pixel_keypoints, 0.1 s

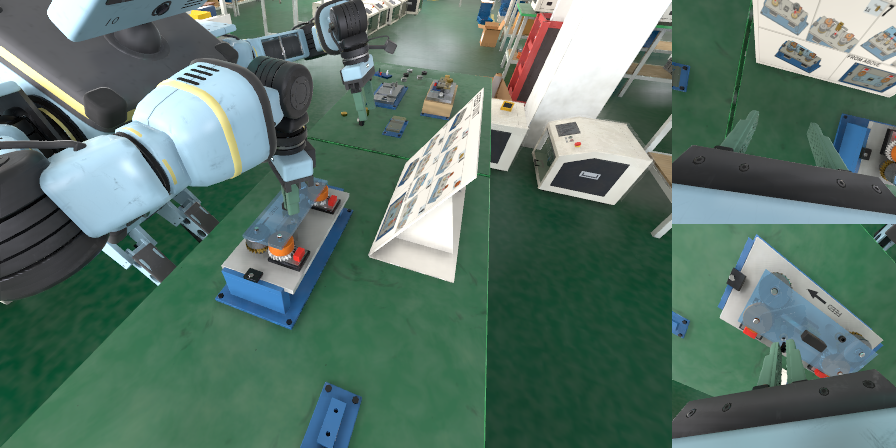R -82 -35 552, -2 72 69, -45 -62 64, 8. L 84 -307 808, 27 77 58, -35 64 -68, 68. Base. Camera 533, 2 -72 -69

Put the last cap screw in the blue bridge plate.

R449385503457476507453467498 L520257500 B500500500
